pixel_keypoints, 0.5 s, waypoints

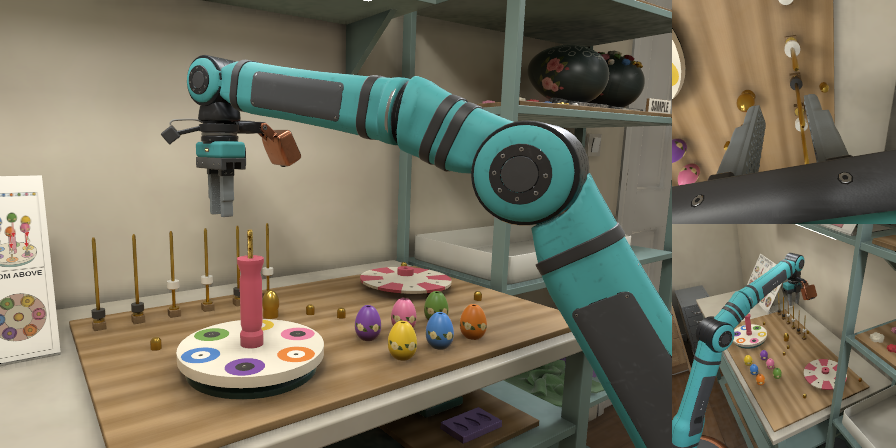R -209 -28 902, -1 99 15, -61 -13 78, 36. Base. Camera 318, 1 -99 -16

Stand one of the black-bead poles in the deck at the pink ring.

R386387517395486518382481517 B500500500
